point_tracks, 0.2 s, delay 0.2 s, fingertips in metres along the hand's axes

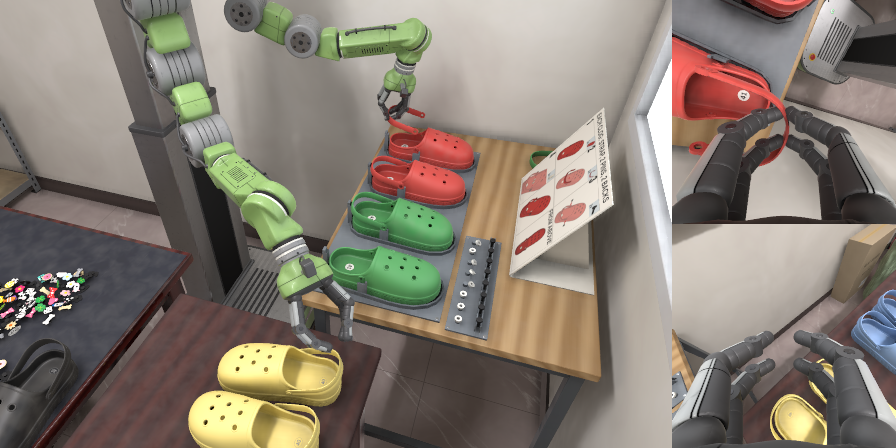R -4 194 831, 45 89 -11, -86 40 -30, 21, tips 18 -19 147, 18 19 147, -18 19 147, -18 -19 147. L 166 -343 1525, -19 68 71, -98 -13 -14, 0, tips 19 7 147, 18 -8 147, -18 -6 146, -18 8 146. Base. Camera 898, -3 -75 -66
0: (301.3, 274.1, 0.844)
1: (343.4, 332.1, 0.837)
2: (322.1, 343.8, 0.824)
3 thumb: (0.018, -0.019, 0.147)
4 index: (0.018, 0.019, 0.147)
5 middle: (-0.018, 0.019, 0.147)
6 ring: (-0.018, -0.019, 0.147)
10: (399.7, 78.0, 1.439)
11: (385.6, 111.7, 1.523)
12: (391.8, 112.8, 1.526)
13 thumb: (0.019, 0.007, 0.147)
14 index: (0.018, -0.008, 0.147)
15 middle: (-0.018, -0.006, 0.146)
16 ring: (-0.018, 0.008, 0.146)
base: (0.000, 0.000, 0.000)

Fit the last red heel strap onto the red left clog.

0: (304.7, 276.3, 0.844)
1: (346.6, 334.4, 0.838)
2: (325.3, 346.0, 0.825)
3 thumb: (0.018, -0.018, 0.146)
10: (401.7, 79.2, 1.440)
11: (387.2, 112.8, 1.524)
12: (393.4, 113.8, 1.527)
13 thumb: (0.018, -0.010, 0.138)
14 index: (0.018, 0.017, 0.133)
15 middle: (-0.018, 0.015, 0.135)
16 ring: (-0.018, -0.012, 0.135)
base: (0.002, 0.000, 0.000)
